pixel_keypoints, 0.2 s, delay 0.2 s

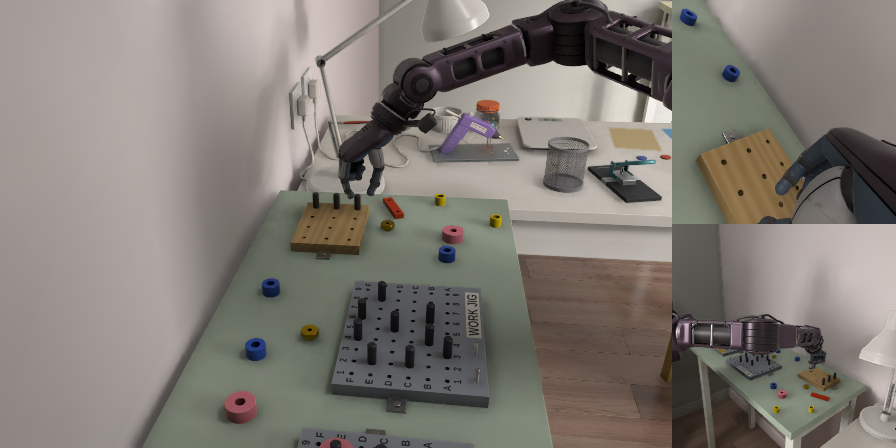R 41 -55 1089, 3 89 46, -97 13 -19, 11, tips 12 23 104, 13 56 105, 6 36 62, -8 34 55, -18 32 50. Base. Camera 538, -3 -88 -47

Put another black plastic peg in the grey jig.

R519354555527449552513451553t500501500i500500500m500500500r500500500l500500500 B500500500
